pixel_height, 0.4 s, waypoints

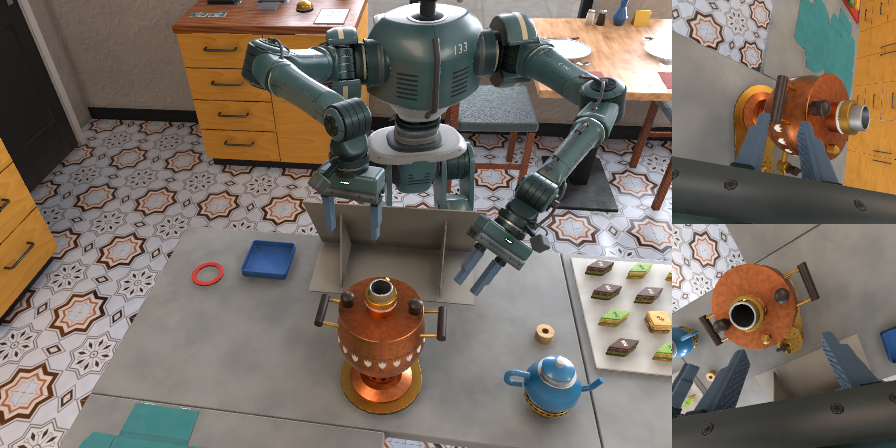R -4 632 736, 0 99 -12, -92 5 40, 76. L 211 748 696, -61 67 -43, -78 -60 17, 30. Base. Camera 1024, -4 64 76, 100 5 0

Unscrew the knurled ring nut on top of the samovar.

R363244371505594491500 L465296254501500501500 B500500500
